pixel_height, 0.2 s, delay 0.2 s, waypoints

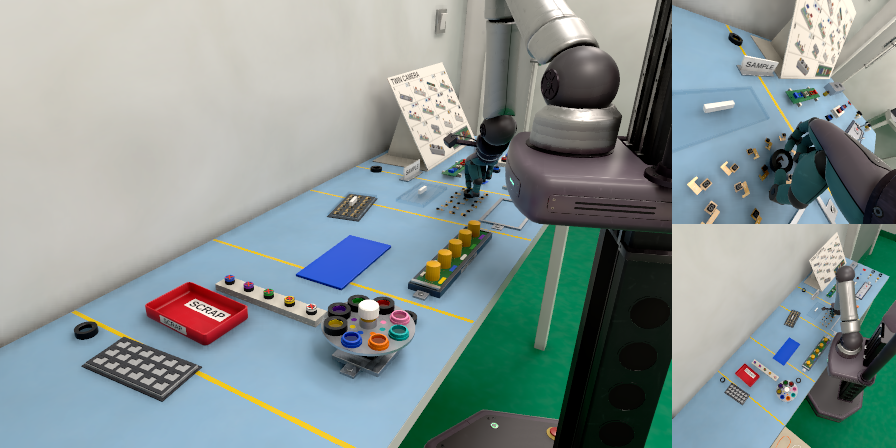R 355 502 1330, -1 100 4, 2 -4 100, 17, tips 17 23 107, 17 68 108, 6 44 70, -9 40 63, -21 39 57. Base. Camera 517, 0 41 91, 100 0 0

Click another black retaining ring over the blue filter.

R471178055500500500486t500507498i501492497m500500498r500501498l500501498 B500500500
